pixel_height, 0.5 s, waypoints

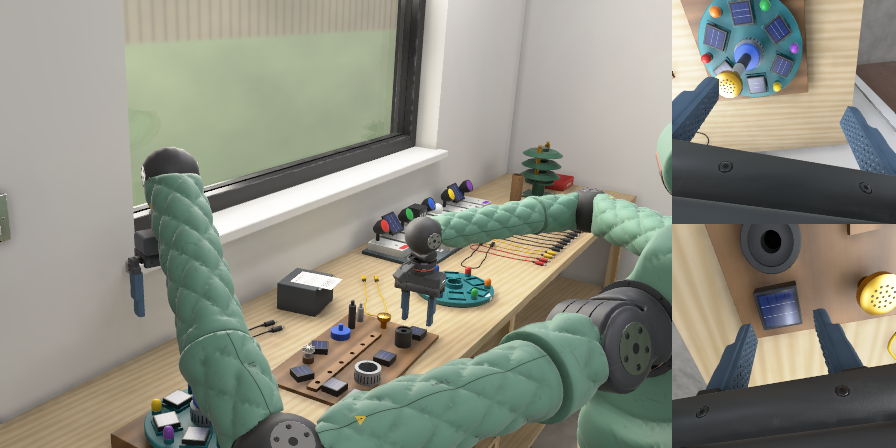R 223 750 1573, 0 100 1, -88 0 47, 52. L -243 496 1074, 0 100 0, -81 0 -59, 110. Base. Camera 804, 1 31 95, 100 -4 0

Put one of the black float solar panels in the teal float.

R416321047499503500500 L175298310500500500500 B500500500
